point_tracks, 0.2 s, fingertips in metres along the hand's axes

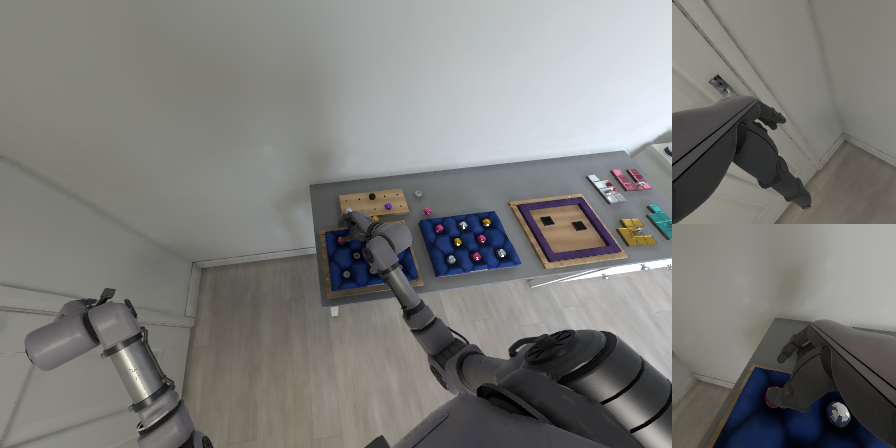R 24 25 803, -58 41 70, -9 -89 45, 24, tips 15 19 124, 23 72 126, 5 44 73, -11 40 65, -27 38 59. L -581 225 596, -5 32 94, 97 25 -3, 96, tips 15 12 123, 26 -105 124, 5 -106 125, -16 -106 122, -40 -102 103. Base. Camera 802, 0 -45 -89
0: (365.2, 215.1, 0.719)
1: (342.7, 236.1, 0.793)
2: (341.4, 224.6, 0.813)
3 thumb: (0.015, 0.019, 0.124)
4 index: (0.023, 0.072, 0.126)
5 middle: (0.005, 0.044, 0.073)
6 ring: (-0.011, 0.040, 0.065)
7 little: (-0.027, 0.038, 0.059)
10: (58.8, 312.6, 0.483)
11: (130.1, 316.6, 0.594)
12: (87.8, 304.7, 0.598)
13 thumb: (0.015, 0.012, 0.123)
14 index: (0.026, -0.105, 0.124)
15 middle: (0.005, -0.106, 0.125)
16 ring: (-0.016, -0.106, 0.122)
17 little: (-0.040, -0.102, 0.103)
base: (0.000, 0.000, 0.000)

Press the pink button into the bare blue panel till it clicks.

0: (365.4, 214.9, 0.724)
1: (342.3, 234.9, 0.799)
2: (341.0, 223.5, 0.817)
4 index: (0.022, 0.072, 0.126)
5 middle: (0.005, 0.044, 0.074)
6 ring: (-0.011, 0.040, 0.066)
10: (58.8, 312.7, 0.483)
11: (130.1, 316.7, 0.594)
12: (87.8, 304.8, 0.598)
